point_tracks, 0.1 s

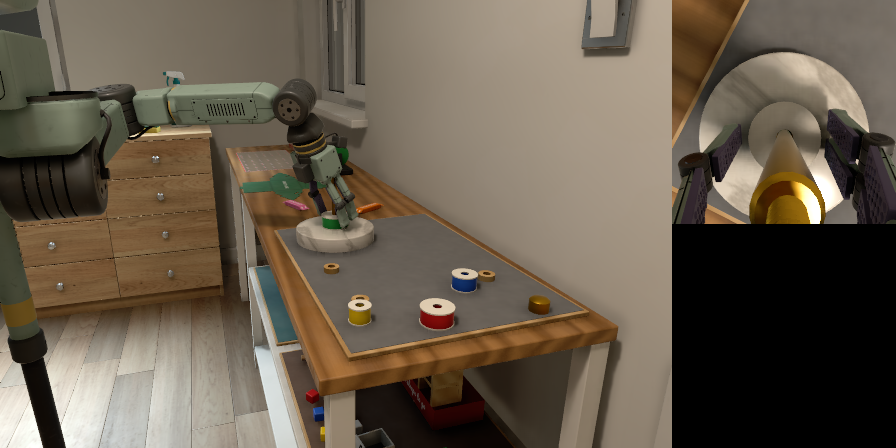R -4 -26 1040, 29 80 52, 68 22 -70, 70. Base. Camera 369, -2 -95 -31
0: (315.1, 160.7, 0.977)
1: (318.7, 206.3, 1.071)
2: (347.9, 214.9, 1.008)
base: (0.000, 0.000, 0.000)

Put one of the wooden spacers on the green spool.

0: (314.7, 144.8, 0.967)
1: (322.4, 193.3, 1.053)
2: (343.4, 198.8, 1.007)
